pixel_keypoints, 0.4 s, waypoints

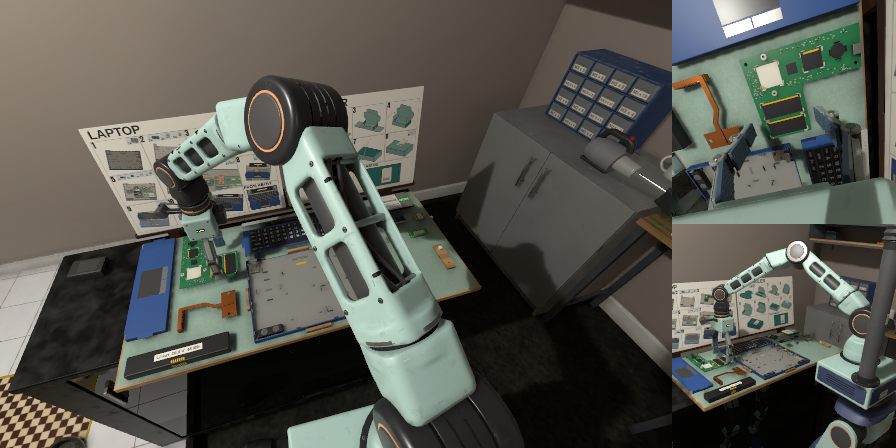R -303 88 784, 0 70 72, -28 -69 67, 100. Base. Camera 685, 0 -69 -72

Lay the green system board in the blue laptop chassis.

R373511521387583521385531518 B500500500
